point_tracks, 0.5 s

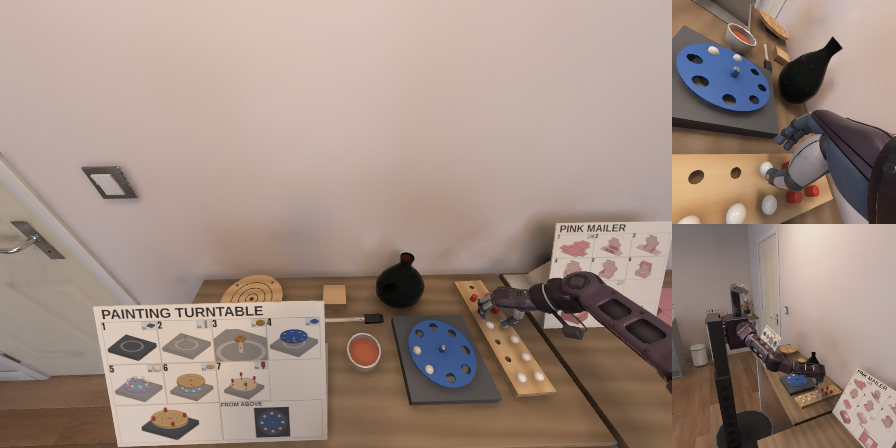R 416 247 607, 0 78 62, -84 -34 42, 33, tips 12 17 104, 20 62 105, 6 63 105, -8 34 55, -18 33 50. Base. Camera 643, 0 -78 -62
0: (515.8, 289.6, 0.532)
1: (505.1, 322.5, 0.595)
2: (482.2, 312.1, 0.618)
3: (0.012, 0.017, 0.104)
4: (0.020, 0.062, 0.105)
5: (0.006, 0.063, 0.105)
6: (-0.008, 0.034, 0.055)
7: (-0.018, 0.033, 0.050)
base: (0.000, 0.000, 0.000)

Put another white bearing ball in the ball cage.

0: (514.2, 292.5, 0.544)
1: (504.6, 324.5, 0.607)
2: (481.8, 314.2, 0.631)
3: (0.012, 0.016, 0.104)
